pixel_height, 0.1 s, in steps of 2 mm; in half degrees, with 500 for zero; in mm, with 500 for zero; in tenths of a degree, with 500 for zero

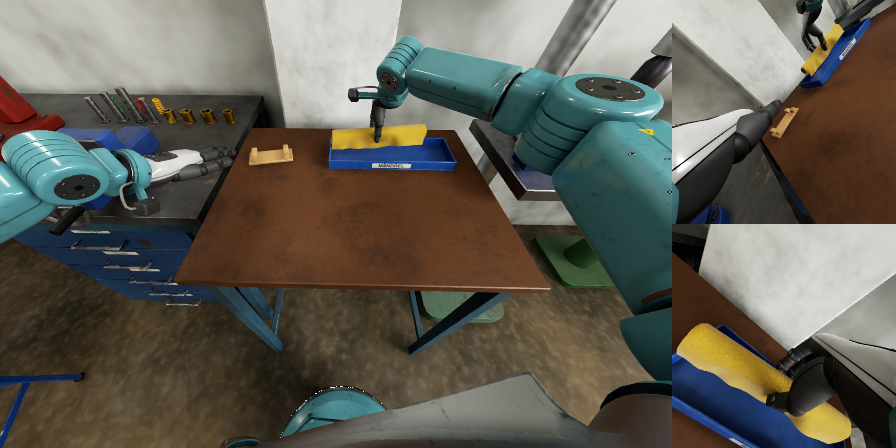R 114 329 596, 1 100 4, 9 -5 100, 22, tips 14 24 125, 25 60 126, 3 62 126. L -272 334 361, 8 97 23, -34 25 -91, 29, tips 55 -104 74, 27 -143 97, 5 -153 102. Base. Camera 1269, 0 78 63, 100 0 0

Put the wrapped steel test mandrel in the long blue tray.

R388129469501501500485t504534487i496480491m501487495 L209191468500500500501t500500500i500500500m500500500 B500500500
